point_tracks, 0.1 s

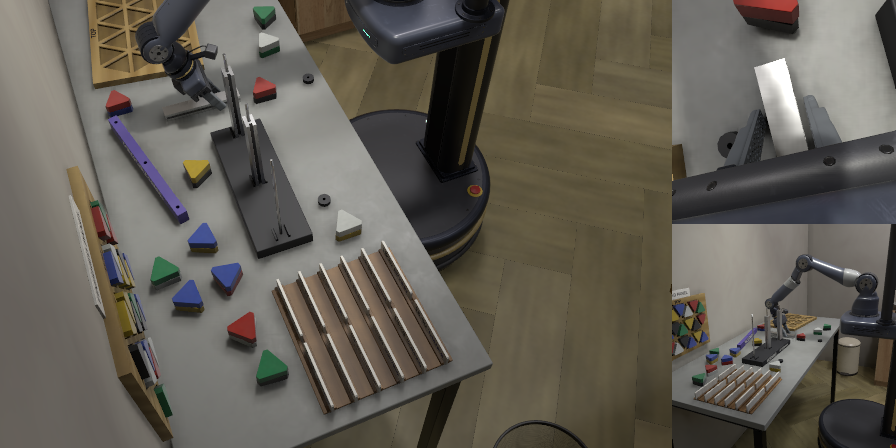R -284 -301 1619, 45 37 81, 36 75 -55, 43. Base. Camera 1167, -1 -57 -82
0: (184.4, 69.0, 1.522)
1: (212.7, 88.5, 1.636)
2: (219.6, 105.6, 1.602)
base: (0.000, 0.000, 0.000)

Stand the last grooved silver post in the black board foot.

0: (184.5, 68.9, 1.522)
1: (215.0, 93.8, 1.625)
2: (217.4, 99.9, 1.613)
